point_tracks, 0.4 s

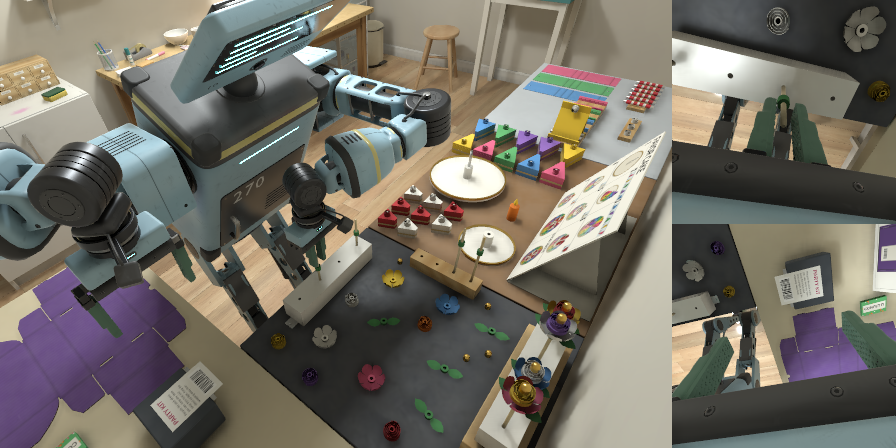R -264 108 577, 7 73 68, -65 56 -52, 110. L -43 78 921, 9 73 67, -64 56 -52, 17. Base. Camera 819, -7 -73 -68
0: (113.9, 239.9, 0.495)
1: (189.3, 270.2, 0.611)
2: (108.9, 329.3, 0.544)
10: (309.3, 218.2, 0.840)
11: (310.9, 261.9, 0.911)
12: (321.7, 252.2, 0.931)
base: (0.000, 0.000, 0.000)

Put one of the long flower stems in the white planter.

10: (309.5, 208.1, 0.821)
11: (311.1, 253.6, 0.892)
12: (322.0, 243.9, 0.911)
